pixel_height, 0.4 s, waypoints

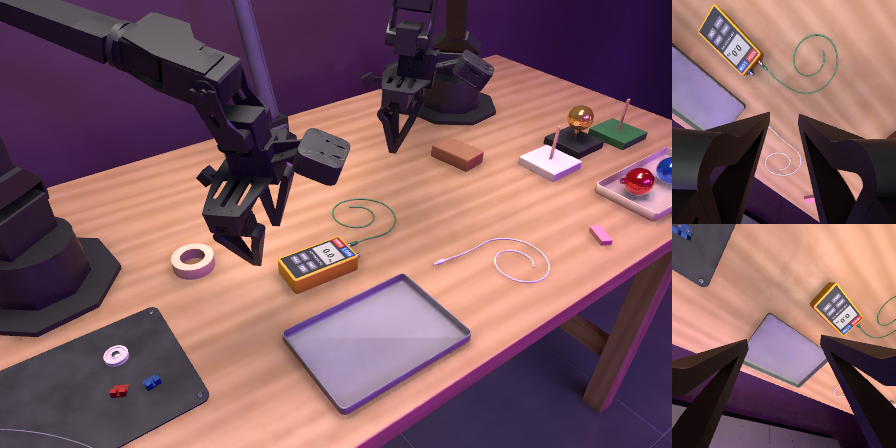R -82 401 511, 14 99 9, 25 -12 96, 66. L 90 390 724, -6 100 -7, 29 9 95, 26. Camera 564, 0 60 80, 100 0 0

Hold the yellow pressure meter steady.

R281230128504456483500 L375171128500456513500
